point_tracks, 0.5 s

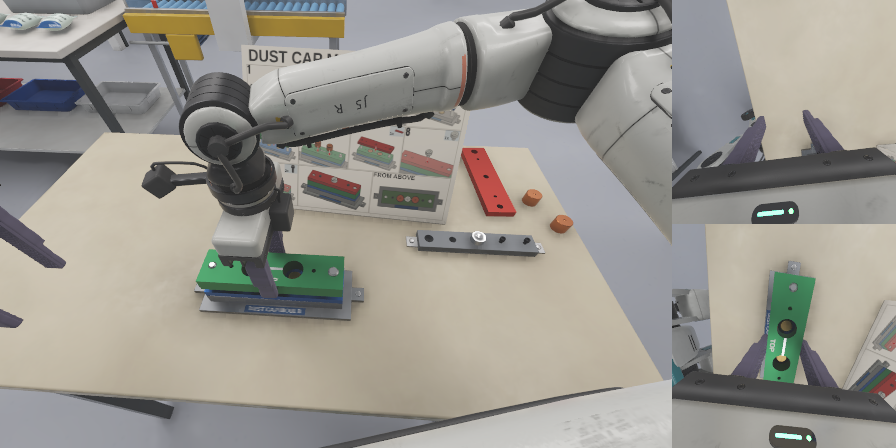R -98 73 453, 0 63 77, 6 -77 63, 58. L -389 81 367, 0 63 78, 6 -77 63, 70. Base. Camera 466, 0 -63 -77
0: (256.2, 220.8, 0.360)
1: (267.1, 293.0, 0.429)
2: (277.0, 249.3, 0.478)
10: (-77.8, 228.5, 0.273)
11: (51.4, 257.0, 0.395)
12: (-0.7, 322.1, 0.338)
base: (0.000, 0.000, 0.000)

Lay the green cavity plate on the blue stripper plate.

0: (257.7, 225.0, 0.366)
1: (268.9, 292.4, 0.438)
2: (277.3, 254.6, 0.481)
10: (-78.1, 228.7, 0.273)
11: (51.3, 257.1, 0.394)
12: (-0.9, 322.3, 0.338)
